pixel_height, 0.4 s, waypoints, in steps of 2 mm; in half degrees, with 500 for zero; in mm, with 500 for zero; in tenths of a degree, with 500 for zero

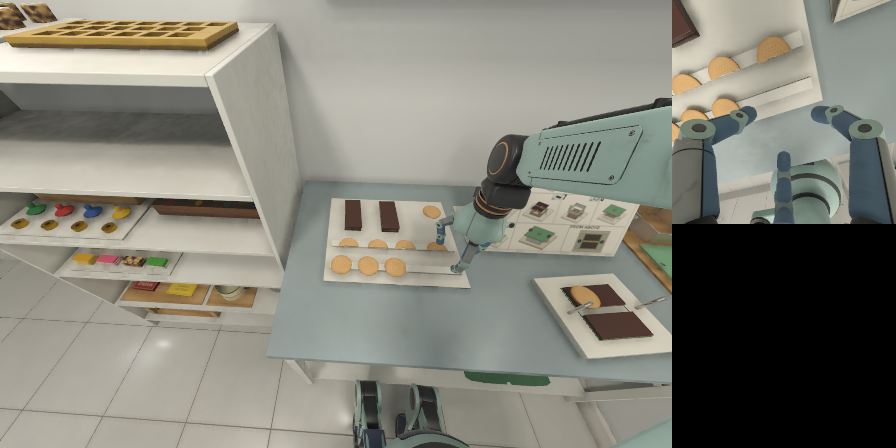R 288 451 292, 0 100 0, 62 -1 -79, 70, tips 0 -43 147, 37 21 147, -37 21 147. Base. Camera 1400, 0 76 64, 100 0 0

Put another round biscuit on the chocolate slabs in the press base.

R406249462500467502500t500500500i500500500m500500500 B500500500
